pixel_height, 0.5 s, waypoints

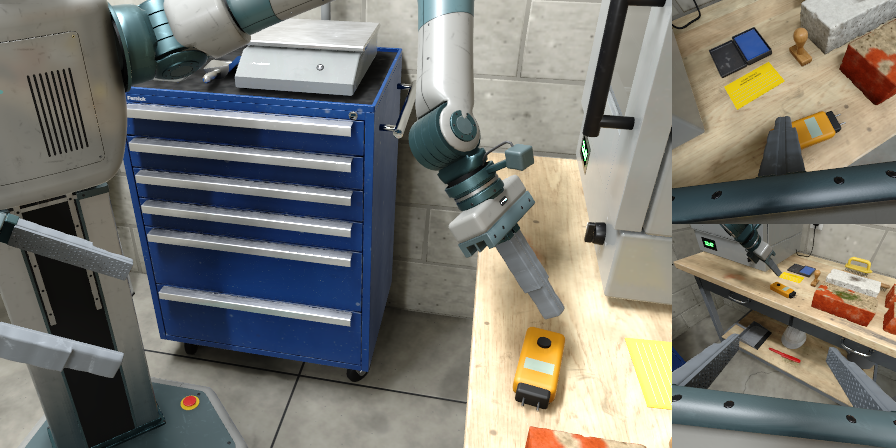R -222 399 482, 83 53 19, 19 5 -98, 128. L 271 527 638, 53 75 -39, -59 0 -81, 0. Camera 615, -1 53 85, 100 1 0

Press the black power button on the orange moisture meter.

R112310216500500500500 L549319070
